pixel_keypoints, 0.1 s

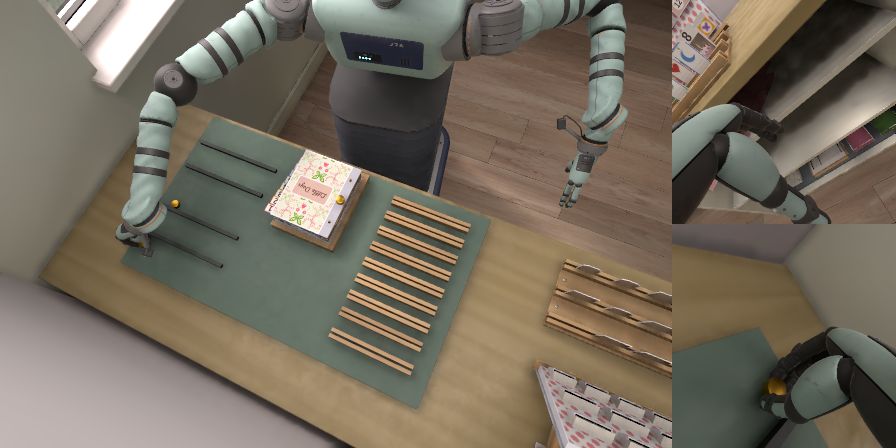R -494 48 1168, 11 37 92, -99 -4 13, 14, tips 13 26 105, 18 53 105, 3 52 105. L 592 -97 1178, 10 37 92, 26 -91 33, 81, tips 13 10 103, 18 -89 104, 3 -90 105. Base. Camera 1832, -10 -37 -92

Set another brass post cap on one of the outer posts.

R279498491309525492301524491t501511497i499492497m500497499 L746409500729417500726469500 B500500500
